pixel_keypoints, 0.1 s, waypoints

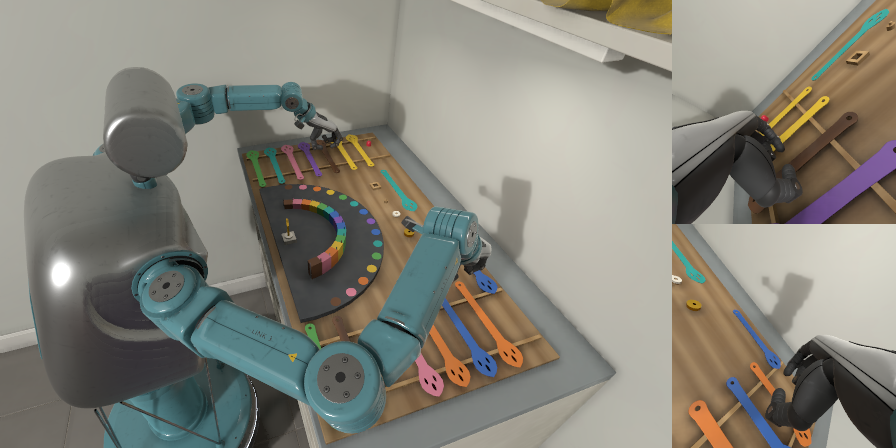R 255 107 773, -1 74 67, 84 -36 41, 13, tips 17 27 107, 17 67 108, 6 43 74. L -33 -257 1300, -1 74 67, -95 22 -24, 13, tips 17 -27 106, 18 -66 108, 6 -43 74. Base. Camera 719, 1 -74 -67

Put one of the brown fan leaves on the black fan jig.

R638513500616583498629571501t500500499i500500500m500500500 L489339500484389499495386501t500500500i499500500m500500499
